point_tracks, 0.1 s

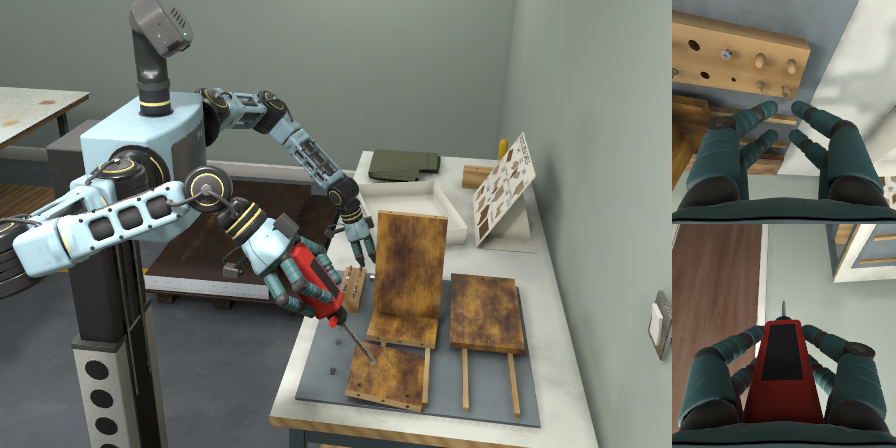R -22 101 1001, 71 69 15, 23 -43 87, 35, tips 18 -26 129, 19 25 130, -19 25 130, -19 -25 130. L 91 99 1964, 33 85 42, -2 -44 90, 13, tips 18 15 131, 19 -14 130, -19 -14 130, -19 14 130. Base. Camera 1044, 1 -90 -44
0: (259.9, 236.3, 0.982)
1: (315.1, 302.4, 0.977)
2: (324.4, 282.9, 1.025)
3: (0.018, -0.026, 0.129)
4: (0.019, 0.025, 0.130)
5: (-0.019, 0.025, 0.130)
6: (-0.019, -0.025, 0.130)
10: (353.7, 222.0, 1.913)
11: (366.6, 254.7, 1.979)
12: (367.2, 260.3, 1.949)
13: (0.018, 0.015, 0.131)
14: (0.019, -0.014, 0.130)
15: (-0.019, -0.014, 0.130)
16: (-0.019, 0.014, 0.130)
base: (0.000, 0.000, 0.000)

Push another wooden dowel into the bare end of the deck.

0: (259.4, 235.6, 0.982)
1: (316.0, 299.0, 0.983)
2: (322.7, 284.8, 1.018)
3: (0.019, 0.004, 0.116)
4: (0.020, -0.020, 0.100)
5: (-0.018, -0.020, 0.102)
6: (-0.018, 0.020, 0.101)
10: (353.3, 223.5, 1.915)
11: (366.3, 255.7, 1.982)
12: (367.2, 261.8, 1.951)
13: (0.018, 0.016, 0.131)
14: (0.019, -0.016, 0.131)
15: (-0.019, -0.016, 0.131)
16: (-0.019, 0.016, 0.131)
